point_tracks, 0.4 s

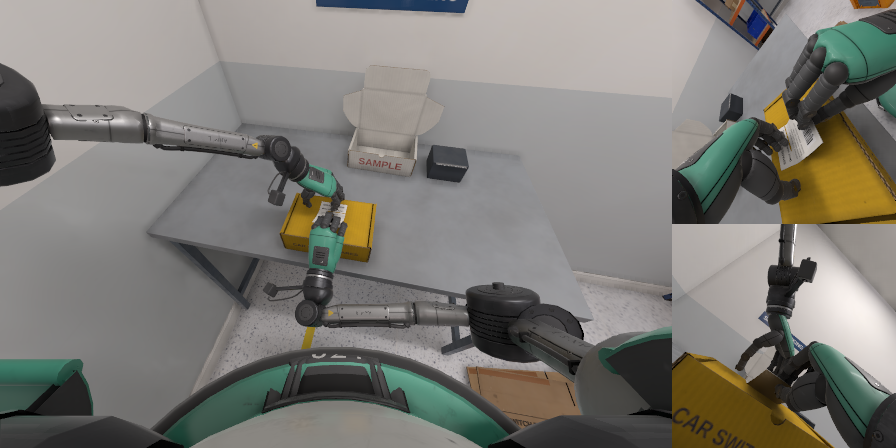R -23 -2 576, 19 -48 86, 4 -87 -49, 0, tips 15 41 123, 19 55 125, 5 55 124, -12 51 120, -28 54 109. L -41 -53 629, -8 41 91, -100 -6 -6, 52, tips 15 -13 124, 22 -80 126, 4 -80 125, -13 -81 121, -28 -83 109. Base. Head 0 52. Camera 1418, 0 -60 -80
0: (313.5, 249.1, 0.473)
1: (326.0, 225.6, 0.581)
2: (326.1, 218.9, 0.571)
3: (0.015, 0.041, 0.123)
4: (0.019, 0.055, 0.125)
5: (0.005, 0.055, 0.124)
6: (-0.012, 0.051, 0.120)
7: (-0.028, 0.054, 0.109)
10: (321.3, 178.8, 0.520)
11: (307.4, 203.3, 0.627)
12: (333.1, 204.9, 0.631)
13: (0.015, -0.013, 0.124)
14: (0.022, -0.080, 0.126)
15: (0.004, -0.080, 0.125)
16: (-0.013, -0.081, 0.121)
17: (-0.028, -0.083, 0.109)
base: (0.000, 0.000, 0.000)
head: (-0.001, 0.899)

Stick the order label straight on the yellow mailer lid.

0: (313.6, 248.8, 0.474)
1: (326.0, 228.3, 0.586)
2: (326.2, 215.6, 0.568)
3: (0.015, 0.028, 0.125)
4: (0.020, 0.061, 0.125)
5: (0.005, 0.061, 0.124)
6: (-0.012, 0.061, 0.121)
7: (-0.028, 0.064, 0.109)
10: (321.4, 182.3, 0.526)
11: (306.5, 206.0, 0.631)
12: (332.3, 208.2, 0.637)
14: (0.025, -0.082, 0.126)
head: (-0.002, 0.899)
